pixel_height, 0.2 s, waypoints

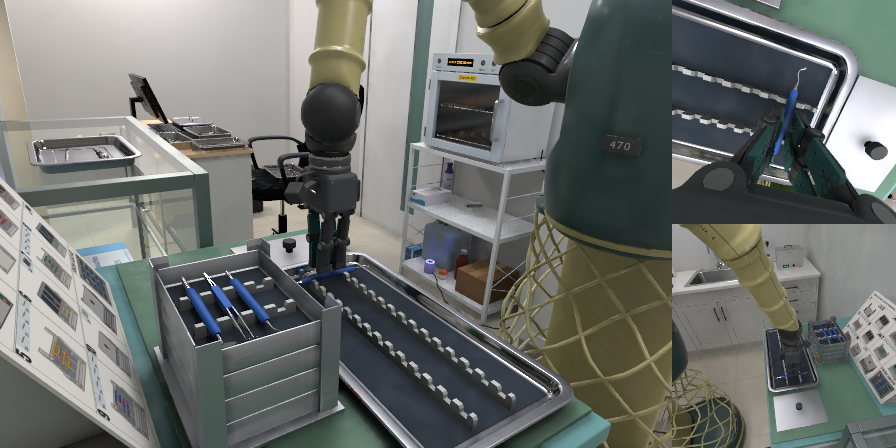R -4 314 681, 0 100 0, -53 0 85, 12. Camera 375, 1 35 94, 100 -3 0

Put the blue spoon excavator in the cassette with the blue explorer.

R326263048500500501500
